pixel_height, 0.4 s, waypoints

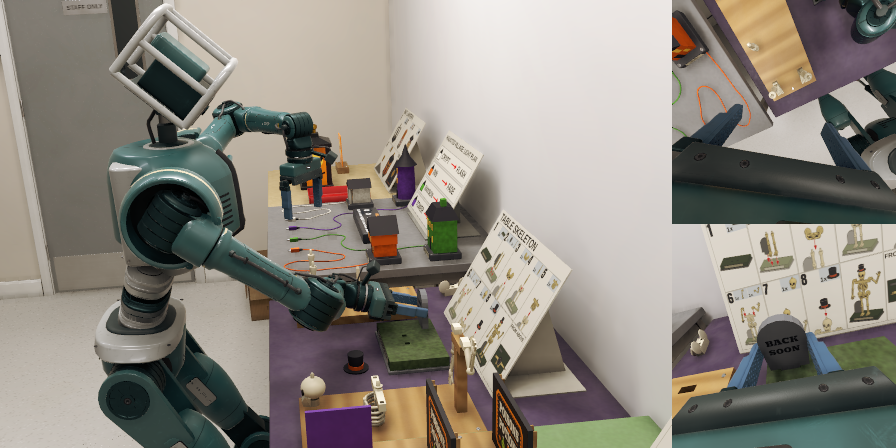R 158 702 1585, 96 27 9, 9 0 -100, 59. L -108 503 1773, 0 100 0, -58 0 -82, 110. Base. Camera 775, -2 30 96, 100 5 0

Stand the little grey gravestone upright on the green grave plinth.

R418309065500500499490 L303207272 B500500500
